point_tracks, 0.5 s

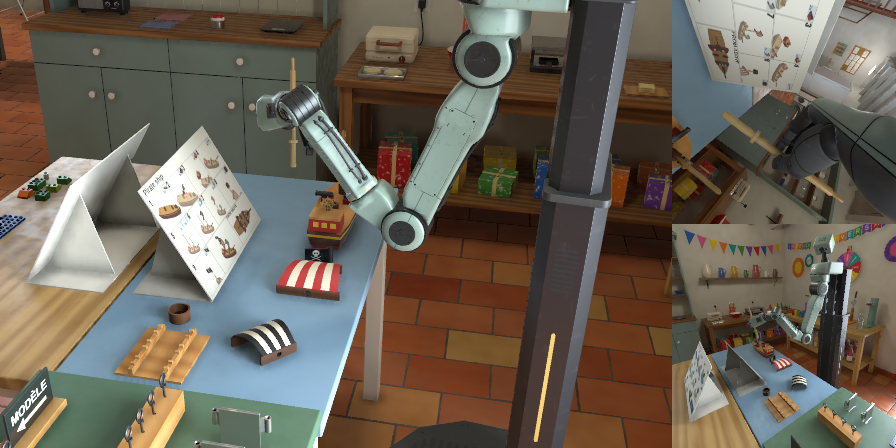R -109 -257 1902, 35 -12 93, -93 1 36, 7, tips 20 41 150, 27 68 150, 5 67 149, -13 49 79. Base. Camera 963, 1 -89 -45
0: (269.2, 117.5, 1.791)
1: (295.4, 117.7, 1.898)
2: (285.2, 118.3, 1.907)
3: (0.020, 0.041, 0.150)
4: (0.027, 0.068, 0.150)
5: (0.005, 0.067, 0.149)
6: (-0.013, 0.049, 0.079)
base: (0.000, 0.000, 0.000)

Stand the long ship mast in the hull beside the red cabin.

0: (301.9, 156.3, 1.862)
1: (329.5, 143.8, 1.955)
2: (322.6, 142.7, 1.964)
3: (0.019, 0.055, 0.146)
4: (0.027, 0.061, 0.149)
5: (0.006, 0.059, 0.146)
